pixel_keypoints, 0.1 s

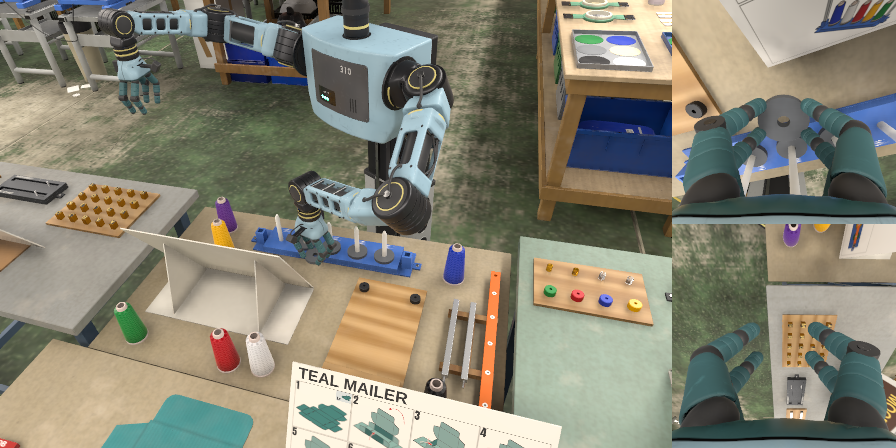R -543 -341 1340, 7 77 64, -29 63 -72, 49, tips 19 -33 131, 19 33 131, -19 33 131, -19 -33 131. L -58 81 1292, 6 77 64, -81 -33 48, 34, tips 19 25 130, 19 -26 131, -19 -29 131, -19 28 131. Base. Camera 968, -7 -77 -64

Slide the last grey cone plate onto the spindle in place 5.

R295258500317311502301329498t500500500i500500500m500500500r500500500 L459471499459518498468528500t500489497i500518495m500518495r500482495 B500500500
